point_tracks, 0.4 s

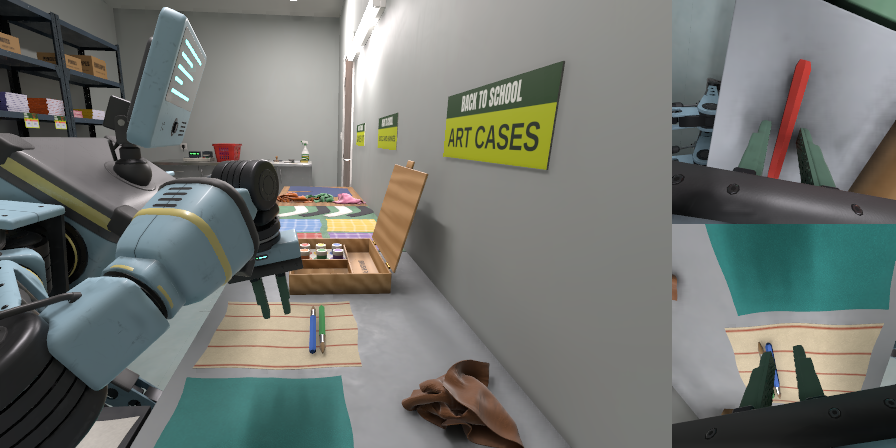R -97 135 565, 13 90 41, -97 19 -12, 22. L -244 119 1135, -2 97 24, 99 -2 16, 30. Base. Camera 398, 2 -97 -23
0: (258.7, 240.9, 0.516)
1: (287.8, 303.3, 0.568)
2: (262.0, 309.0, 0.563)
10: (258.6, 223.9, 1.106)
11: (267.7, 259.4, 1.139)
12: (252.1, 260.0, 1.131)
base: (0.000, 0.000, 0.000)

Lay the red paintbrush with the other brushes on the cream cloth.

0: (258.8, 241.0, 0.516)
1: (287.8, 303.3, 0.568)
2: (262.1, 309.0, 0.563)
10: (258.6, 223.9, 1.106)
11: (267.1, 259.4, 1.138)
12: (252.7, 260.0, 1.131)
